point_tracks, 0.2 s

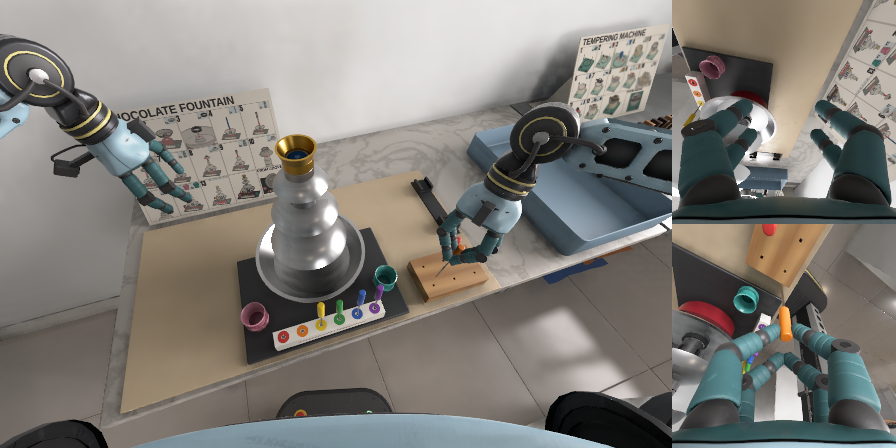R 212 49 477, -22 74 63, 73 56 -40, 7, tips 18 -10 130, 19 14 130, -19 5 131, -19 -6 131. L -299 -68 491, 23 47 85, -46 -72 52, 65, tips 18 40 131, 19 -41 131, -19 -40 131, -19 40 131. Base. Head -3 54. Camera 637, 0 -59 -81
0: (495.6, 196.1, 0.401)
1: (448.1, 246.3, 0.482)
2: (462.1, 255.5, 0.471)
3: (0.018, -0.010, 0.130)
4: (0.019, 0.014, 0.130)
5: (-0.019, 0.005, 0.131)
6: (-0.019, -0.006, 0.131)
10: (108.8, 136.6, 0.389)
11: (167.7, 171.3, 0.513)
12: (174.4, 201.4, 0.469)
13: (0.018, 0.040, 0.131)
14: (0.019, -0.041, 0.131)
15: (-0.019, -0.040, 0.131)
16: (-0.019, 0.040, 0.131)
base: (0.000, 0.000, 0.000)
head: (-0.047, 0.941)

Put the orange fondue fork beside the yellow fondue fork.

0: (473.3, 178.2, 0.374)
1: (429.0, 236.1, 0.453)
2: (439.5, 243.1, 0.445)
3: (0.018, 0.000, 0.126)
4: (0.019, -0.004, 0.122)
5: (-0.019, -0.013, 0.120)
6: (-0.019, 0.013, 0.120)
10: (108.7, 136.5, 0.389)
11: (167.6, 171.4, 0.513)
12: (174.3, 201.4, 0.469)
head: (-0.049, 0.941)
